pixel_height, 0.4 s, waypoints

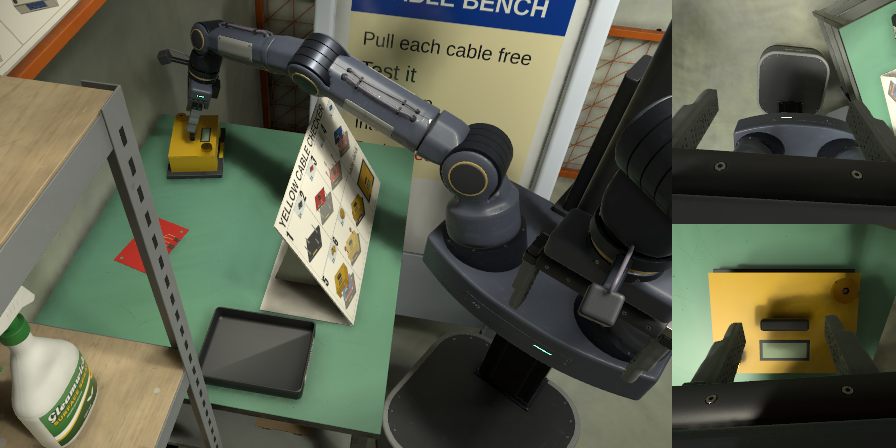R -316 864 1119, -33 94 -2, -16 -4 99, 67. L 252 477 299, 0 100 0, -75 0 66, 110. Base. Camera 987, 3 74 67, 100 -4 0

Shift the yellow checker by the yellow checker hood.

R190119112496509501496 L575330510500500500500 B500500500
